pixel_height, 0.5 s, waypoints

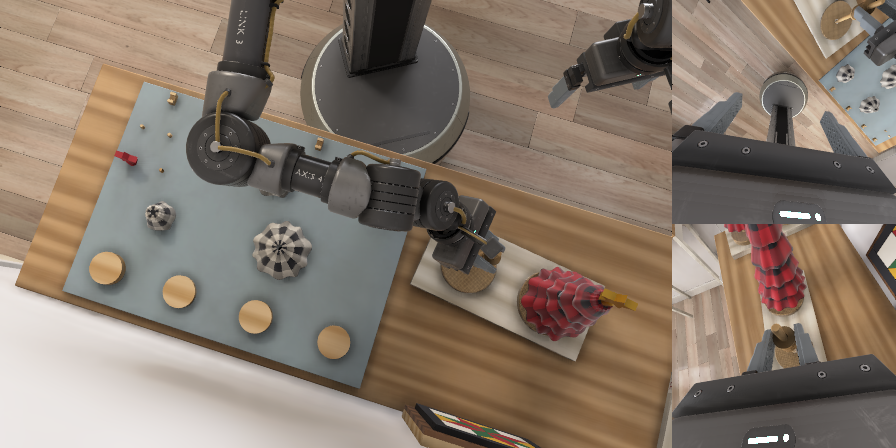R 263 980 99, 64 71 -30, -43 1 -90, 28. L 363 773 311, 0 100 0, -97 0 -23, 110. Base. Camera 1182, 0 99 16, 100 0 0

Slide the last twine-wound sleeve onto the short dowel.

R475261096500500500494 L597088409 B500500500
